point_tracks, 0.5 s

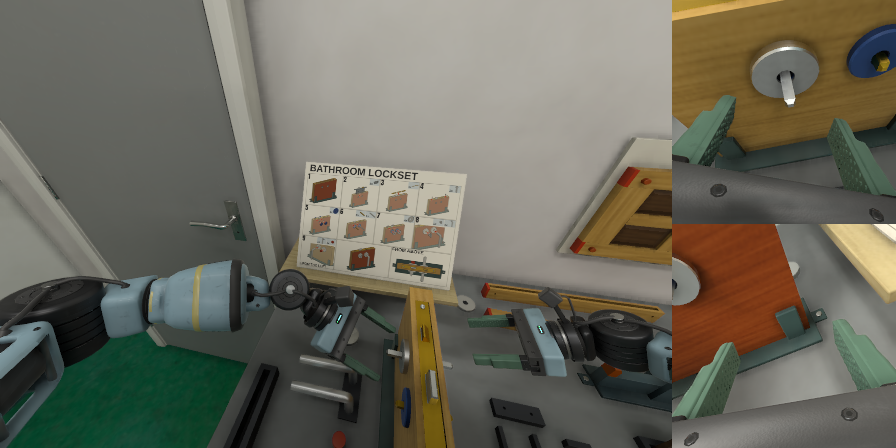R 290 237 493, -85 23 47, 34 -44 83, 78. L 84 237 452, 82 57 8, -45 71 -53, 78. Base. Head 2 35. Camera 1430, 0 -82 -57
0: (550.9, 338.4, 0.436)
1: (480.3, 360.7, 0.452)
2: (473.1, 320.1, 0.534)
10: (327.3, 314.4, 0.443)
11: (369.8, 376.4, 0.426)
12: (388.1, 324.7, 0.478)
base: (0.000, 0.000, 0.000)
head: (0.034, 0.603)

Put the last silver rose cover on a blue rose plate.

0: (530.3, 294.5, 0.506)
1: (473.1, 320.9, 0.558)
2: (484.0, 299.0, 0.625)
10: (339.9, 295.0, 0.460)
11: (346.2, 354.2, 0.484)
12: (384.1, 324.7, 0.506)
head: (0.034, 0.602)
